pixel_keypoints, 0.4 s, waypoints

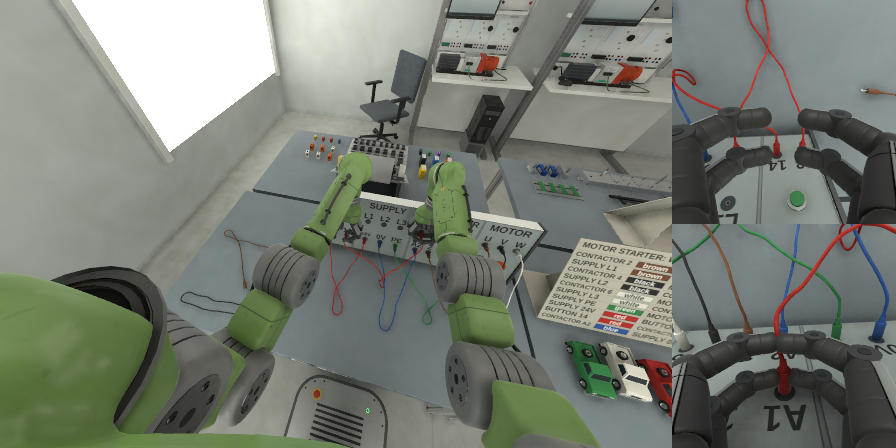R 298 56 787, -3 74 67, -96 -21 19, 0, tips 19 -10 129, 18 1 129, -18 10 133, -18 -11 133. L 14 40 737, -13 71 69, -96 -28 11, 19, tips 18 18 131, 18 -18 131, -18 -17 131, -18 17 131. Base. Head 14 50. Camera 1649, 0 -64 -77

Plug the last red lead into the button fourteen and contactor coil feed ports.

R594481509586520508580518508t499508495i500489493m500479487r500522487 L509475502500514501508518502t500500500i500500500m500500499r500500500 B500500500
